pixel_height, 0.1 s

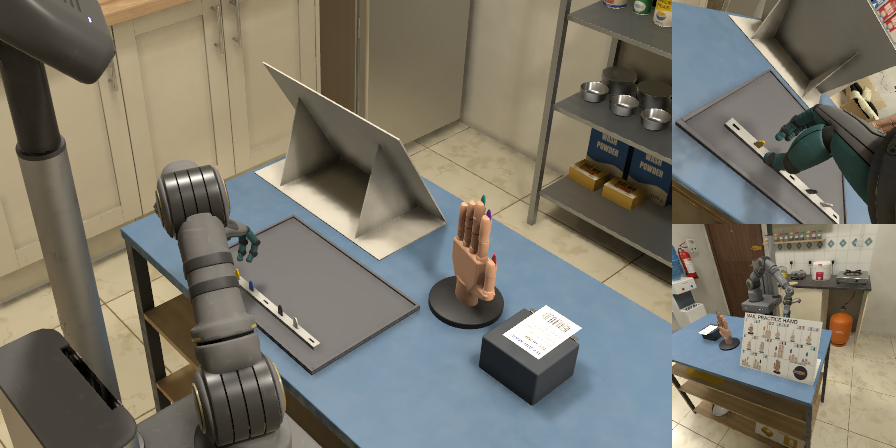R -195 1040 1291, 0 100 0, 76 0 64, 28, tips 16 21 105, 17 56 106, 4 68 106. Base. Camera 1111, 0 59 80, 100 0 0

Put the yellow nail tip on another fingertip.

R231261068500500500501t500501500i500500500m500500500 B500500500
